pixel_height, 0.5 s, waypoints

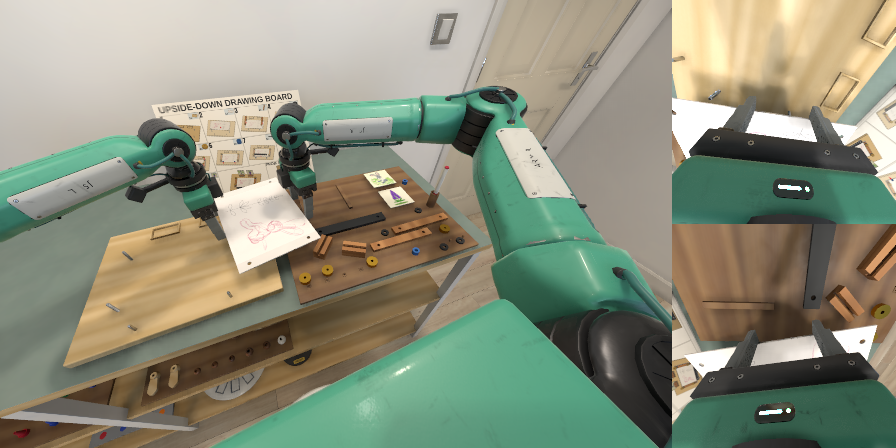R -93 398 458, -1 100 -1, 52 -1 -85, 81. L -295 397 387, 3 100 1, -52 0 85, 80. Base. Head -23 46. Camera 485, 0 72 70, 100 0 0

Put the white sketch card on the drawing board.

R283221087499540503499 L203218088501541498501 B500501500 E504500
